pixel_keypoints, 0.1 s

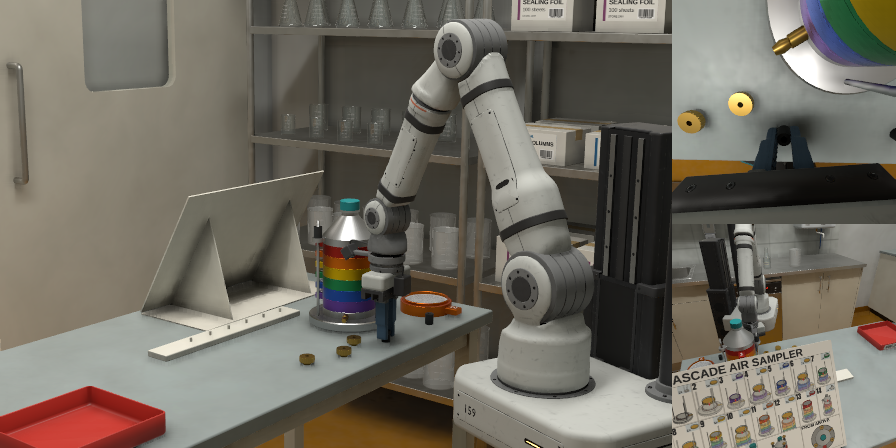R 95 204 1958, 0 98 20, 52 -17 83, 15. Base. Camera 621, 0 -98 -20

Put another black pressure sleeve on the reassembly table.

R549570500545664502552657499 B500500500
